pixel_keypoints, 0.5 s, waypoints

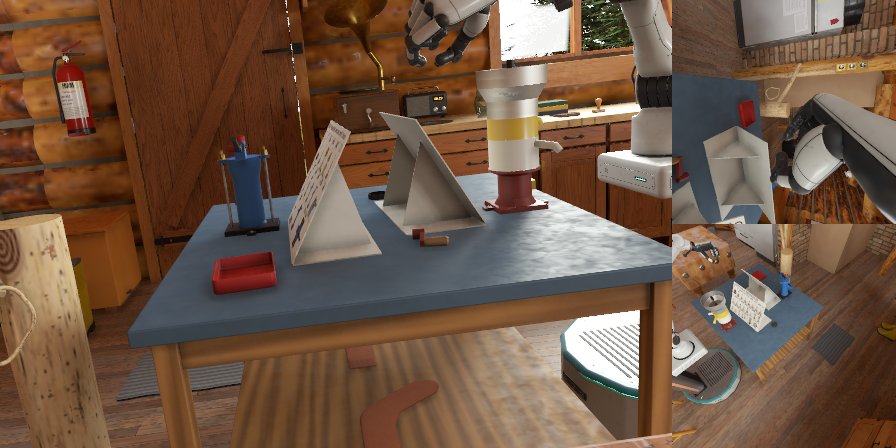R 169 -296 1097, -34 60 73, -83 17 -53, 13, tips 24 42 155, 25 91 156, 9 62 105, -14 57 93, -30 55 84. Base. Camera 1097, -11 -97 -23

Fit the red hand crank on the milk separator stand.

R606194529608286511590287524t500500500i500500500m500500500r500499499l500500499 B500500500
